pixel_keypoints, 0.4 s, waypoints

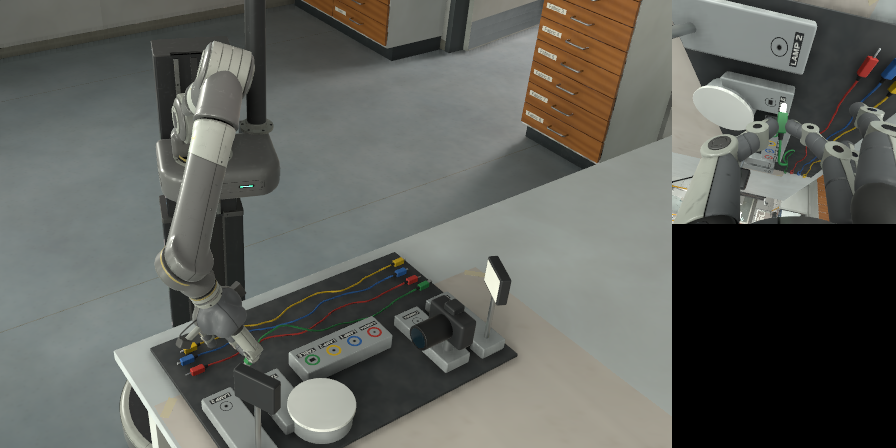R -183 257 1641, 33 68 65, -65 -33 68, 8, tips 0 -19 175, 30 94 176, 0 12 178, -30 95 176. Base. Camera 1285, 4 -82 -57

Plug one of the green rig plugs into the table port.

R382672492427698498421691495t500512495i500500500m500479490r500500500 B500500500
